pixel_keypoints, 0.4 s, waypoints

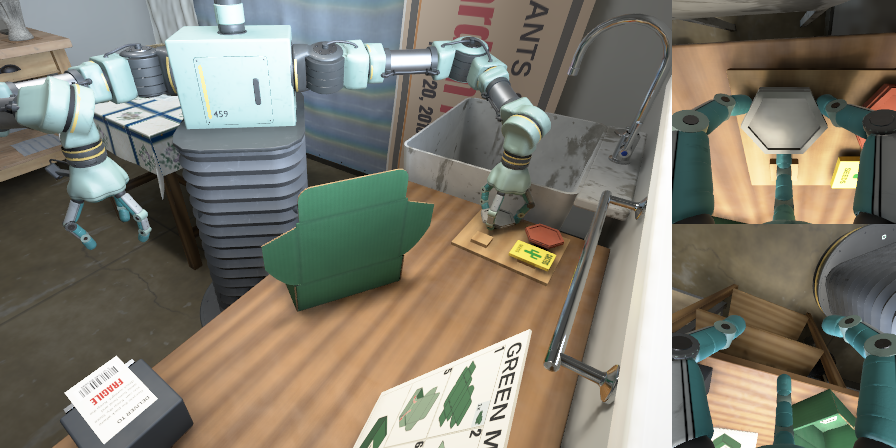R -414 12 725, 0 80 60, 71 -42 56, 85, tips 0 -51 146, 44 25 147, -44 25 147. L 409 -18 961, 0 80 60, 99 10 -13, 71, tips 0 44 146, 38 -22 146, -37 -21 146. Base. Camera 1362, 0 -80 -60

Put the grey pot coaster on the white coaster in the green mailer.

R260426500252528498312490502t500500500i501501500m499500500 L675400468678468471646463470t500489497i485509496m515508496 B500500500
